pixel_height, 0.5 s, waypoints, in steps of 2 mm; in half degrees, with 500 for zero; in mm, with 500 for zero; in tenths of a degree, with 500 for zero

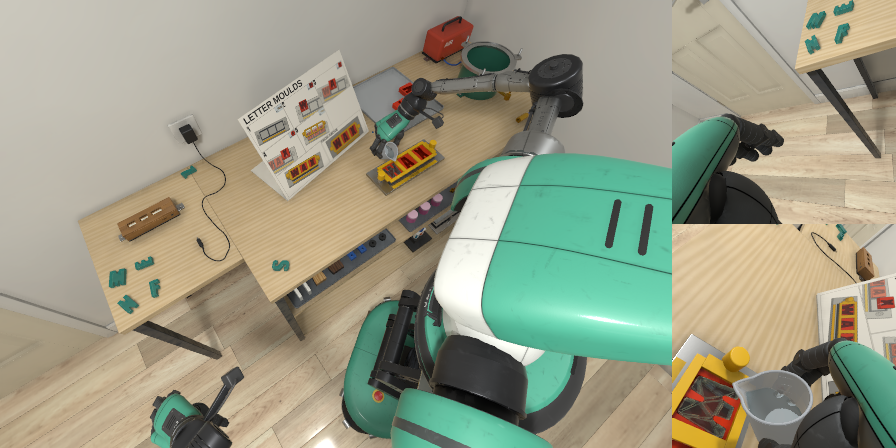R 156 826 730, -4 100 6, -87 0 -49, 38, tips 15 20 124, 24 73 125, 6 74 125, -10 43 56, -22 42 51. L -284 742 -12, 0 100 0, 93 0 -37, 96, tips 15 12 123, 21 -106 124, 4 -106 125, -13 -107 122, -28 -104 102. Base. Camera 1713, -1 88 48, 100 1 0

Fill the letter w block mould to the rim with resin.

R385150443500500500486t501510498i500495499m500496499r500500500l500500500 L197409485 B500500500
